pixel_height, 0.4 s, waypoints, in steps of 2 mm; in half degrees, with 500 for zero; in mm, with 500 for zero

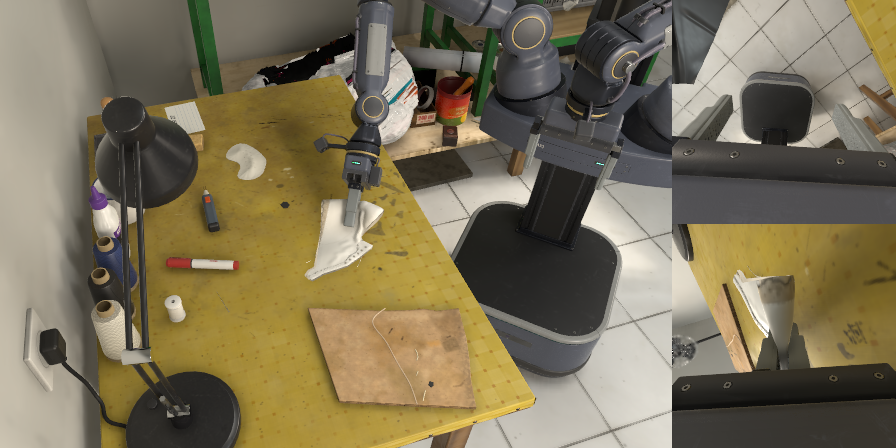R 29 823 799, -18 64 -75, 14 77 62, 7. L 390 651 753, 0 100 0, -89 0 46, 110. Camera 1610, 0 72 69, 100 0 0

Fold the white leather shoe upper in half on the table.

R348219398500500500551 L563169479500500500500
